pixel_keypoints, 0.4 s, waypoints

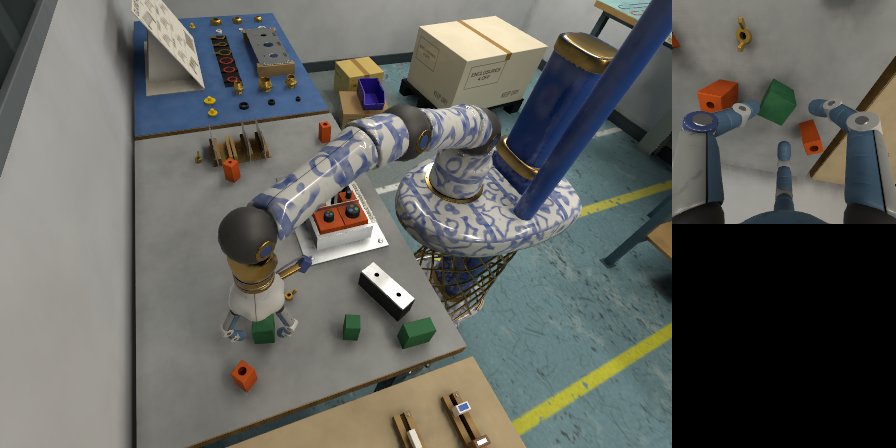R -135 177 652, -9 65 76, 12 76 -64, 63, tips 0 -40 146, 35 20 146, -34 20 146. Base. Camera 705, 7 -64 -77

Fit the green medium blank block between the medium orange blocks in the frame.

R420596538427616529425674538t500504500i496498500m504498500 B500500500
